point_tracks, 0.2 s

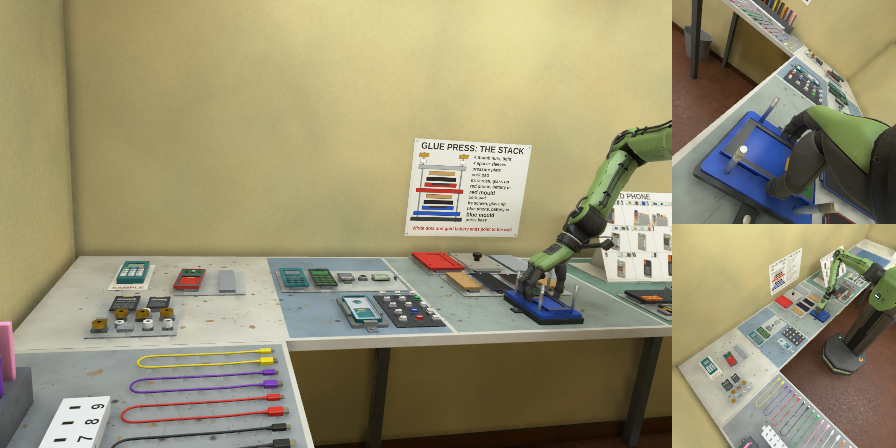R 529 184 1297, -9 97 24, -97 -3 -24, 66, tips 15 6 124, 24 87 125, 6 87 125, -10 43 56. Base. Camera 478, 7 -97 -23
0: (549.9, 250.1, 1.268)
1: (555.6, 294.7, 1.307)
2: (526.5, 294.9, 1.286)
3: (0.015, 0.006, 0.124)
4: (0.024, 0.087, 0.125)
5: (0.006, 0.087, 0.125)
6: (-0.010, 0.043, 0.056)
base: (0.000, 0.000, 0.000)

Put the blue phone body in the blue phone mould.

0: (550.0, 249.9, 1.269)
1: (553.1, 294.6, 1.305)
2: (529.1, 294.7, 1.288)
3: (0.015, 0.009, 0.124)
4: (0.024, 0.085, 0.125)
5: (0.006, 0.086, 0.125)
